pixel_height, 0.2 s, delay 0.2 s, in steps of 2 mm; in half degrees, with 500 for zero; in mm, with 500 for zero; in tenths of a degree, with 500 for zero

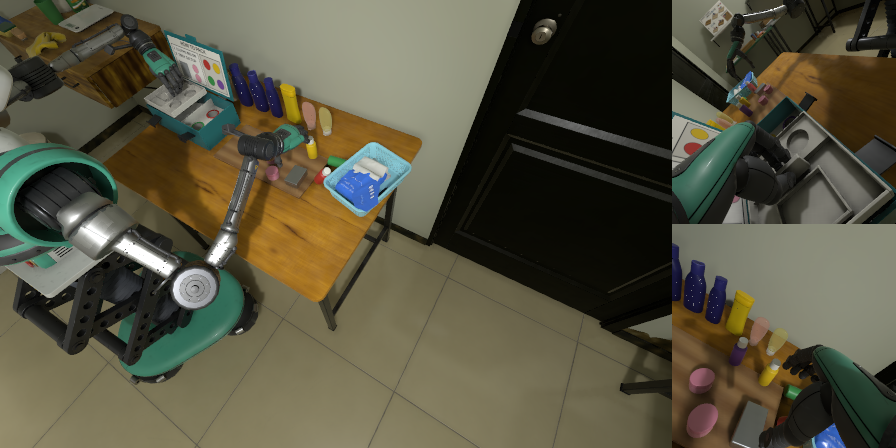R -189 665 662, -4 96 28, 50 -22 84, 85, tips 15 -4 124, 21 97 125, 4 97 125, -12 97 122, -27 94 107. L -657 687 1013, 8 99 -8, -71 11 69, 2, tips 15 -38 123, 22 -56 126, 4 -54 125, -13 -51 122, -28 -52 109. Base. Camera 1528, -6 86 51, 100 7 0

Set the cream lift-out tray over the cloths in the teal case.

R288149432500500500499t500500500i500500500m500500500r500500500l499503498 L173091419499503500498t500475489i498517493m500505498r501504498l500500500 B500500500
